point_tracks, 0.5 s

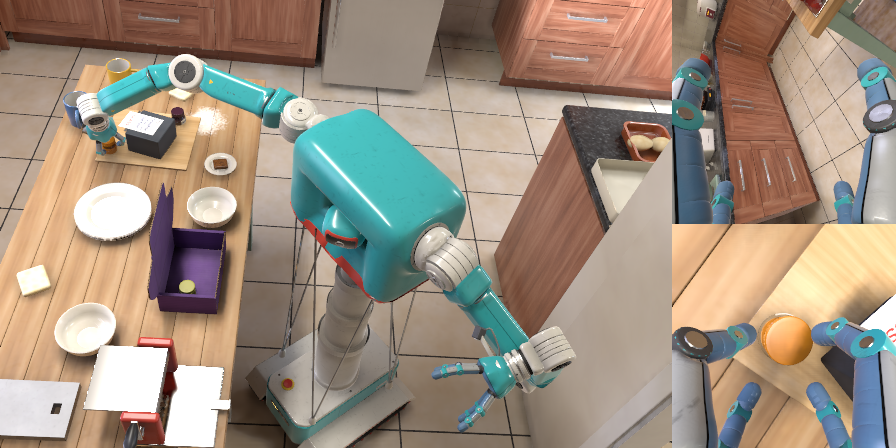R -694 -254 1903, -16 26 95, 97 22 10, 58, tips 0 -36 123, 36 0 123, 0 35 123, -36 0 123. L 224 337 1224, -88 46 11, -16 -52 84, 126, tips 0 73 123, 73 0 123, 0 -73 123, -73 0 123. Base. Camera 2329, 11 -64 -76
0: (98.2, 122.9, 1.789)
1: (93.0, 136.1, 1.899)
2: (118.9, 142.2, 1.907)
3: (0.000, -0.036, 0.123)
4: (0.036, 0.000, 0.123)
5: (0.000, 0.035, 0.123)
6: (-0.036, 0.000, 0.123)
10: (506.1, 369.7, 1.211)
11: (438.6, 369.5, 1.286)
12: (462.3, 425.7, 1.163)
13: (0.000, 0.073, 0.123)
14: (0.073, 0.000, 0.123)
15: (0.000, -0.073, 0.123)
16: (-0.073, 0.000, 0.123)
base: (0.000, 0.000, 0.000)

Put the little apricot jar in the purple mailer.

0: (100.8, 128.2, 1.827)
1: (95.4, 140.8, 1.938)
2: (121.1, 146.9, 1.946)
5: (0.000, 0.036, 0.123)
10: (506.1, 369.7, 1.211)
11: (438.6, 369.6, 1.286)
12: (462.3, 425.8, 1.163)
